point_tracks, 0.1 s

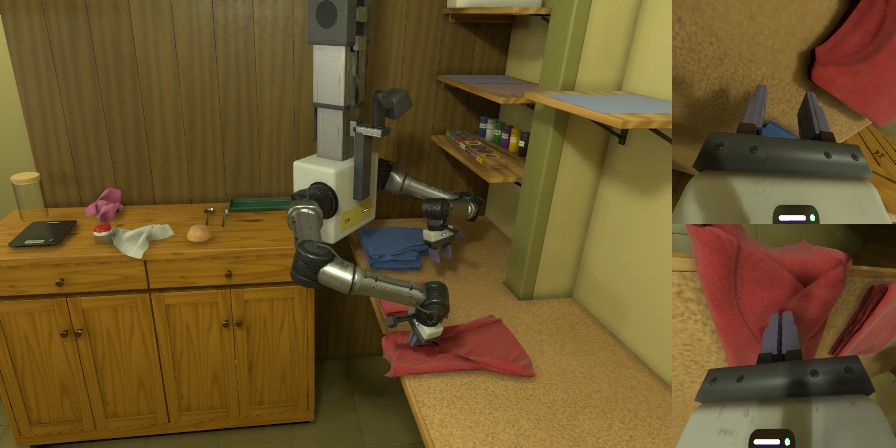R 224 322 1376, -16 74 65, -40 -65 64, 3. L 364 112 1717, 16 95 28, -87 27 -41, 40. Base. Camera 891, 2 -92 -39
0: (428.0, 311.8, 1.297)
1: (417.6, 341.9, 1.368)
2: (413.6, 335.4, 1.383)
10: (436.3, 222.5, 1.683)
11: (433.0, 257.8, 1.704)
12: (446.6, 252.6, 1.729)
base: (0.000, 0.000, 0.000)

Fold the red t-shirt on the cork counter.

0: (429.2, 315.1, 1.294)
1: (417.8, 344.1, 1.368)
2: (413.8, 338.0, 1.380)
10: (436.3, 222.5, 1.683)
11: (433.0, 257.8, 1.704)
12: (446.6, 252.7, 1.729)
